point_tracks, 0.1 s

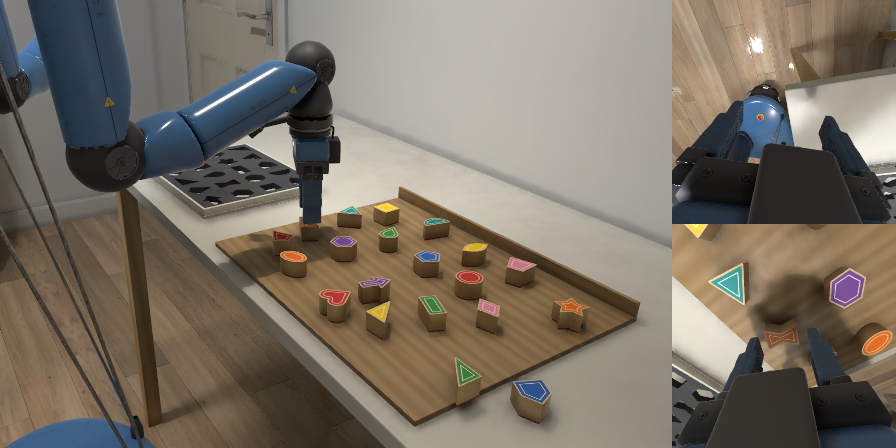R -42 -26 1047, -2 91 40, 12 40 -91, 56. L -551 -232 1468, -2 91 41, 97 -8 22, 94. Base. Camera 462, 2 -91 -41
0: (309.1, 134.3, 0.999)
1: (307.1, 198.0, 1.082)
2: (311.2, 216.0, 1.013)
10: (82.9, 66.3, 1.420)
11: (116.9, 119.1, 1.481)
12: (63.5, 121.3, 1.456)
base: (0.000, 0.000, 0.000)

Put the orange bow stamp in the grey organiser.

0: (308.5, 142.6, 1.007)
1: (306.6, 205.3, 1.090)
2: (310.7, 223.6, 1.021)
10: (83.0, 66.3, 1.420)
11: (117.0, 119.1, 1.481)
12: (63.6, 121.4, 1.456)
